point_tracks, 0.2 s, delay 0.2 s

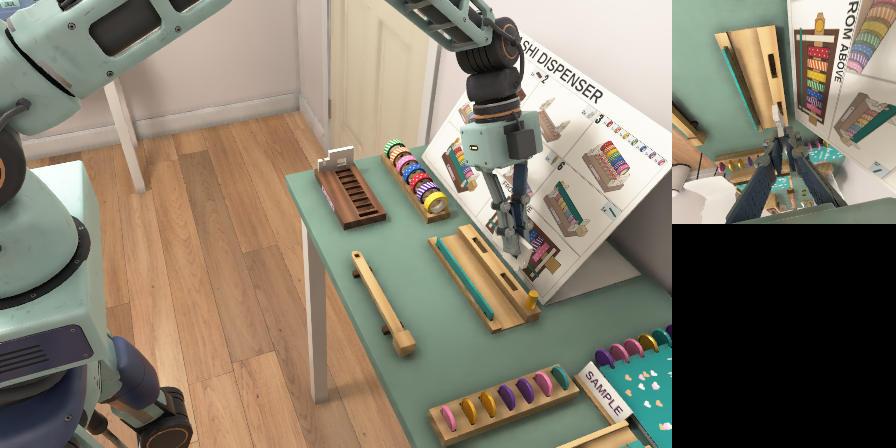R 268 22 819, 22 94 26, 89 -30 33, 7. Base. Camera 672, 0 -74 -67
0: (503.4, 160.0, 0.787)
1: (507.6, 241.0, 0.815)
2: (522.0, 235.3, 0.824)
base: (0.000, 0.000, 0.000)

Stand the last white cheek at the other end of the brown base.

0: (463.7, 146.7, 0.796)
1: (480.7, 223.3, 0.830)
2: (488.5, 217.1, 0.840)
